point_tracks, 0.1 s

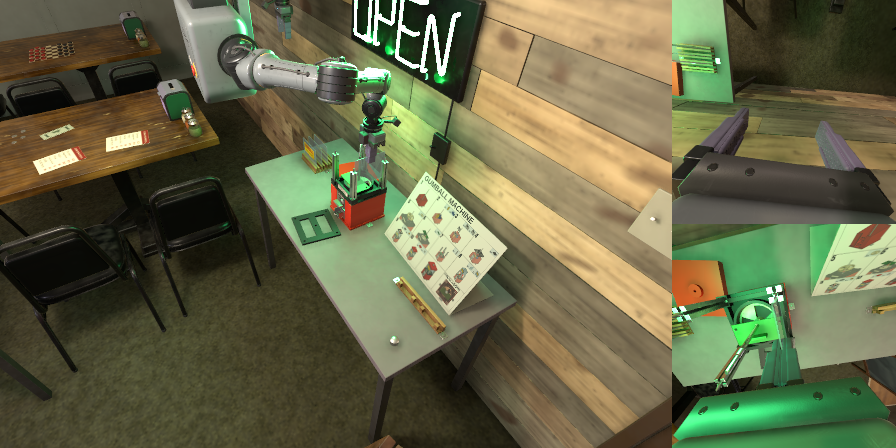R 125 -237 1408, 0 72 70, 49 61 -63, 2. L -246 -917 1864, 0 72 70, -41 -64 65, 94. Base. Camera 1854, 0 -72 -70
0: (371.7, 128.1, 1.324)
1: (367.9, 156.1, 1.415)
2: (371.2, 159.1, 1.401)
10: (281.2, 3.7, 1.781)
11: (279.9, 27.8, 1.902)
12: (287.5, 35.3, 1.827)
base: (0.000, 0.000, 0.000)

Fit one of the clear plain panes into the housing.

0: (371.0, 136.3, 1.345)
1: (367.5, 163.3, 1.435)
2: (370.5, 166.2, 1.422)
10: (281.2, 3.6, 1.780)
11: (279.9, 27.8, 1.901)
12: (287.5, 35.3, 1.827)
base: (0.000, 0.000, -0.001)
